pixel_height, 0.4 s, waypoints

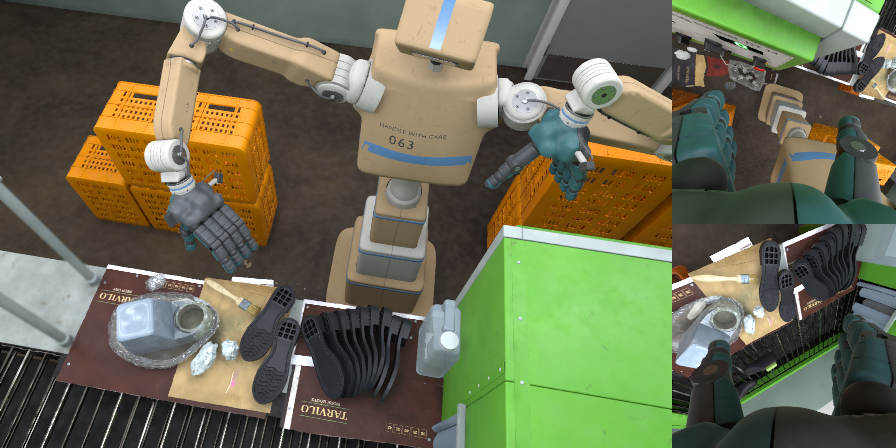R -288 1085 558, 27 86 -42, 81 -44 -38, 156, tips 0 -96 181, 43 93 184, 14 93 184, -14 93 184, -43 93 184. L 476 912 657, -15 98 -15, -97 -17 -15, 156, tips 0 97 180, 43 -93 183, 14 -93 183, -14 -93 183, -43 -93 183. Camera 1480, 2 86 50, 100 -2 0

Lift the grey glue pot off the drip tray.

R205271419462555450500t500500500i500500500m500500500r500500500l500500500 L530178569500500500500
